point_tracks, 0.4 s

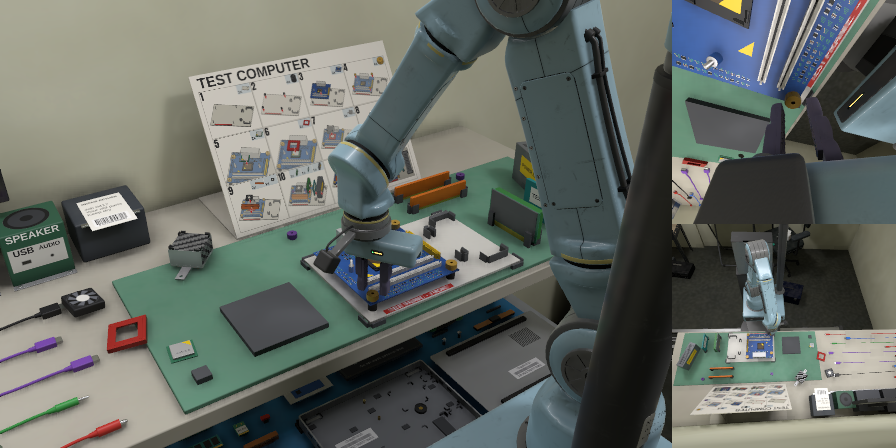R 45 85 972, 2 86 50, 91 19 -37, 23. Base. Camera 625, -2 -86 -50
0: (365.2, 209.3, 0.912)
1: (351.9, 277.6, 0.980)
2: (379.0, 284.0, 0.964)
base: (0.000, 0.000, 0.000)

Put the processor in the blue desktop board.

0: (307.4, 212.8, 0.885)
1: (293.2, 284.4, 0.950)
2: (329.4, 287.8, 0.940)
